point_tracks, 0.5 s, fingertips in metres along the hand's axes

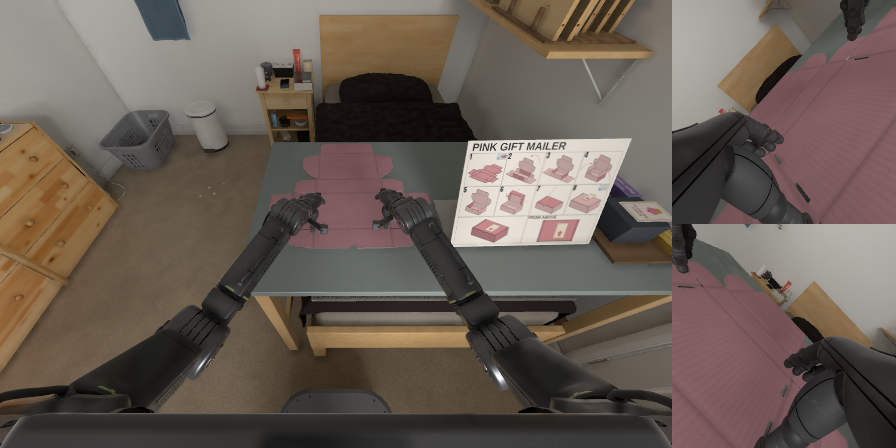R 140 -38 760, -3 38 92, -16 -91 37, 81, tips 13 -10 103, 18 89 104, 3 90 105, -11 90 102, -24 88 86. L -57 -26 762, 7 42 91, -27 88 -39, 81, tips 13 10 103, 18 -89 104, 3 -90 105, -11 -90 102, -24 -88 86. Base. Head 0 52. Camera 1436, 0 -61 -79
0: (390.5, 190.6, 0.649)
1: (385.0, 225.6, 0.741)
2: (377.3, 195.8, 0.778)
3 thumb: (0.013, -0.010, 0.103)
4 index: (0.018, 0.089, 0.104)
5 middle: (0.003, 0.090, 0.105)
6 ring: (-0.011, 0.090, 0.102)
7 little: (-0.024, 0.088, 0.086)
10: (310.3, 193.9, 0.653)
11: (311.4, 229.2, 0.743)
12: (321.2, 200.5, 0.782)
13 thumb: (0.013, 0.010, 0.103)
14 index: (0.018, -0.089, 0.104)
15 middle: (0.003, -0.090, 0.105)
16 ring: (-0.011, -0.090, 0.102)
17 little: (-0.024, -0.088, 0.086)
base: (0.000, 0.000, 0.000)
head: (0.001, 0.907)

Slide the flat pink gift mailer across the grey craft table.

0: (391.4, 193.8, 0.652)
1: (385.7, 229.2, 0.742)
2: (378.5, 199.6, 0.782)
10: (310.3, 193.9, 0.653)
11: (311.5, 229.2, 0.743)
12: (321.2, 200.4, 0.781)
